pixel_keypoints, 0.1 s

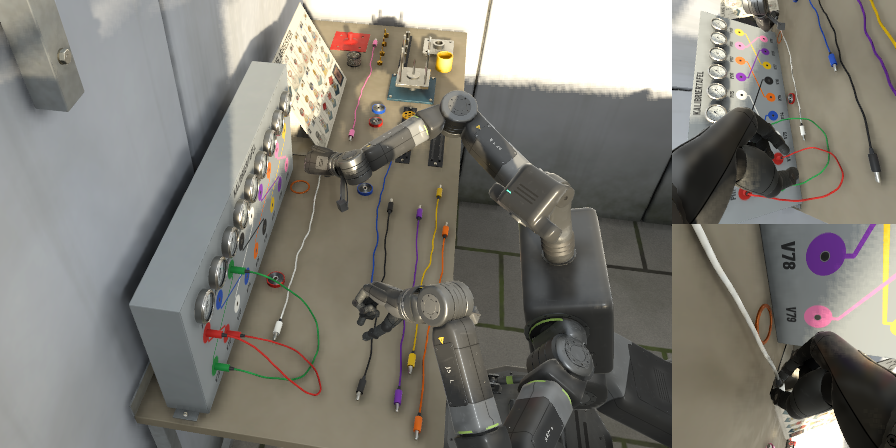R -39 -158 1777, 10 -8 99, -98 -15 8, 3, tips 14 34 124, 16 59 125, 7 45 63, -10 43 56, -22 41 51. L 56 197 1216, -55 69 47, 26 68 -69, 9, tips 15 -30 125, 15 -64 125, 6 -43 74, -10 -40 66, -21 -39 59. Base. Camera 1182, 0 -71 -71

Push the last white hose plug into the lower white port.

R480414501487415501482414500t502512496i502488496m500500500r500500500l500500500 L565592501t500500500i500500500m500500500r500500499l500500499 B500470500
